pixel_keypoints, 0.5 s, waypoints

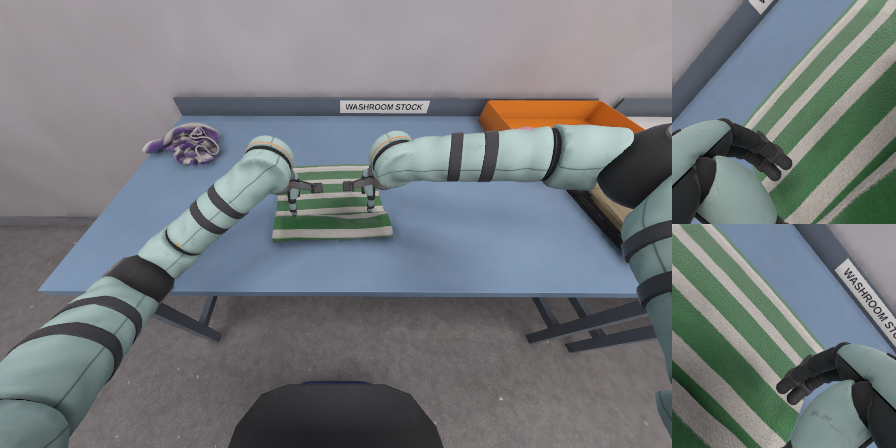R 80 -63 568, 0 65 76, -6 -76 65, 54, tips 12 6 104, 17 73 105, 4 73 105. L -103 -54 561, 1 65 76, 6 76 -65, 54, tips 13 -6 105, 18 -73 106, 4 -73 105. Base. Head 0 40. Camera 1279, 0 -60 -80

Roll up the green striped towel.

R537401491533477499528446496t500500500i500499500m500499500 L450406491457480502459453491t500499500m500501500 B500500500 E500500
